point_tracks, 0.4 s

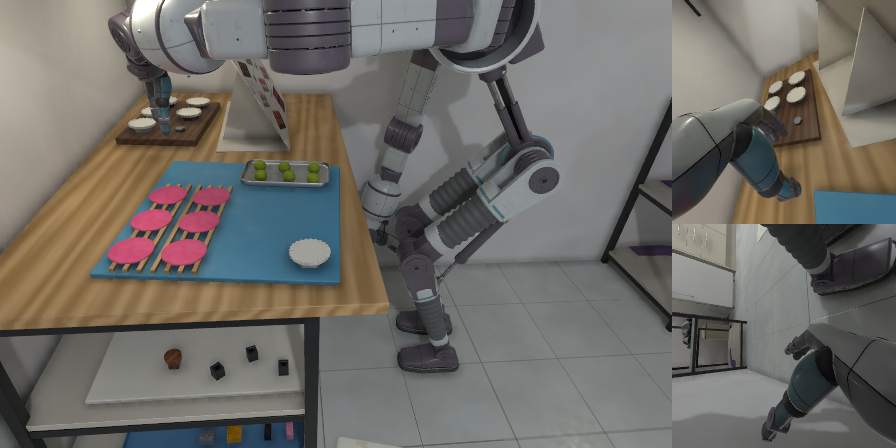R 366 69 1908, 83 -28 49, 42 88 -20, 119, tips 21 -14 152, 30 130 154, 6 130 155. L -419 -253 1086, -5 84 54, 40 51 -76, 80, tips 22 -8 154, 34 -108 155, 9 -108 155. Base. Camera 1306, 3 -84 -54
0: (399.6, 248.0, 1.850)
1: (413.5, 224.7, 1.922)
2: (428.5, 253.8, 1.894)
3: (0.021, -0.014, 0.152)
4: (0.030, 0.130, 0.154)
5: (0.006, 0.130, 0.155)
10: (153.4, 67.8, 1.021)
11: (164.1, 125.9, 1.048)
12: (159.9, 112.0, 1.124)
13: (0.022, -0.008, 0.154)
14: (0.034, -0.108, 0.155)
15: (0.009, -0.108, 0.155)
base: (0.000, 0.000, 0.000)

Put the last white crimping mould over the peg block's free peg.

0: (399.5, 247.9, 1.850)
1: (413.5, 224.7, 1.922)
2: (428.4, 253.9, 1.894)
10: (173.3, 79.2, 0.955)
11: (183.8, 140.9, 0.981)
12: (179.4, 124.9, 1.059)
14: (0.034, -0.109, 0.155)
